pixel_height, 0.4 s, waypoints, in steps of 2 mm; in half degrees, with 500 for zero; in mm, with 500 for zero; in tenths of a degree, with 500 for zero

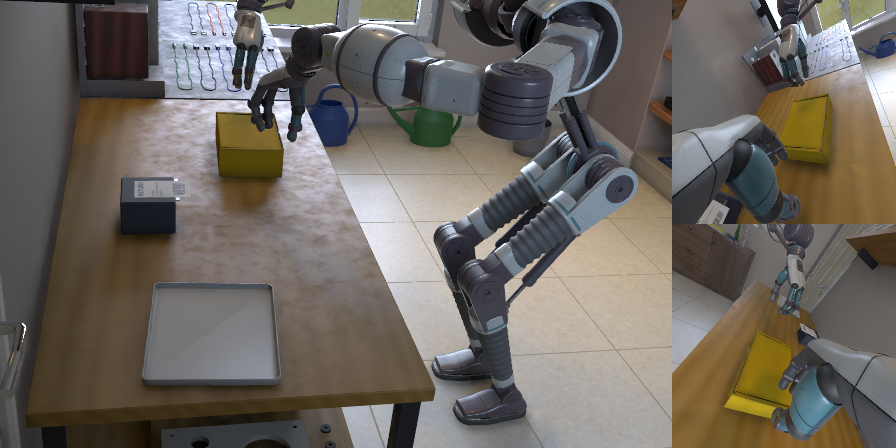R -163 715 2049, -4 100 -3, -10 -3 -99, 32, tips 22 34 152, 30 85 154, 6 88 154. L -61 705 1721, 0 100 0, 74 0 -67, 59, tips 21 -18 153, 30 -98 155, 6 -98 154. Base. Camera 1633, 4 48 88, 100 -9 0

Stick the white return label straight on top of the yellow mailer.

R241077460505501496495t500500501i500499501m500498501 L278126464500500500499t500500500i500500499m500500500 B500500500
